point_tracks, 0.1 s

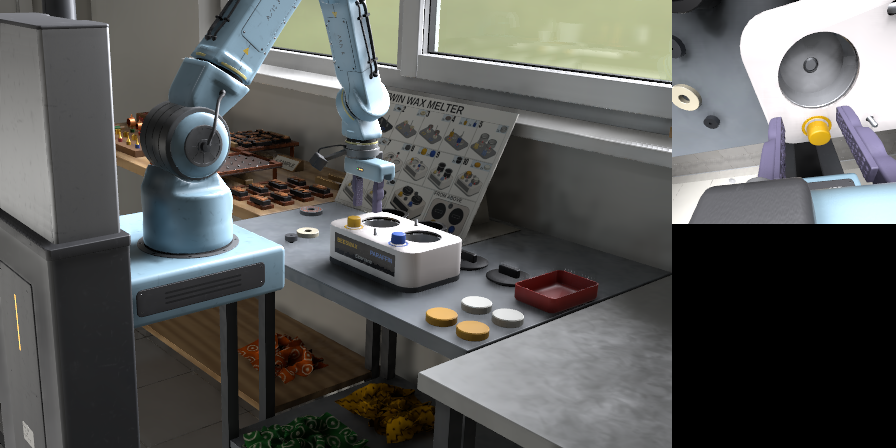R 46 -47 1649, -2 95 30, 62 25 -75, 46. Base. Camera 556, 2 -96 -29
0: (360.5, 138.5, 1.614)
1: (348.0, 195.2, 1.674)
2: (369.7, 202.9, 1.625)
base: (0.000, 0.000, 0.000)

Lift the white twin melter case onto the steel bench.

0: (382.0, 138.1, 1.586)
1: (368.6, 195.8, 1.646)
2: (391.3, 203.5, 1.597)
